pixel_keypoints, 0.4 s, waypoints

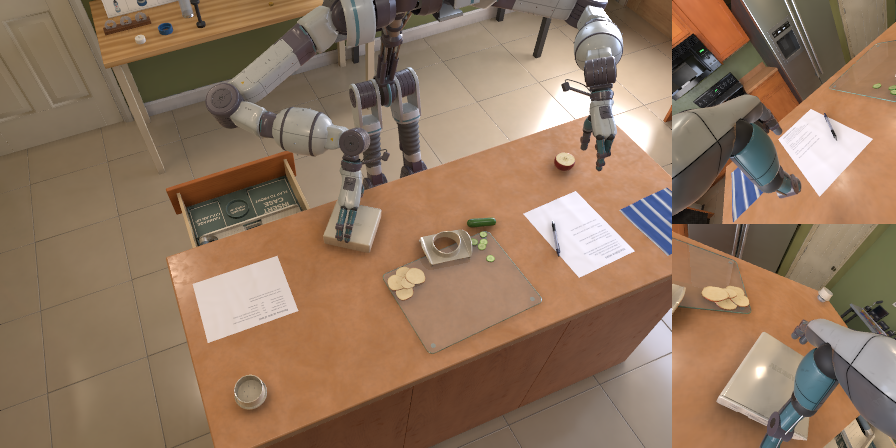R 55 -23 1822, 5 60 80, -28 78 -56, 119, tips 21 -40 134, 30 156 135, 6 156 135. L 796 -214 1757, 6 73 68, -11 -67 73, 58, tips 21 -5 153, 21 -111 154, 8 -54 93. Base. Camera 1681, -5 -60 -79

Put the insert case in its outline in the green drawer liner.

R515461513522474511511520514t500500500 L763347500747385502759409498t500500500i500500500m500500500 B500501500
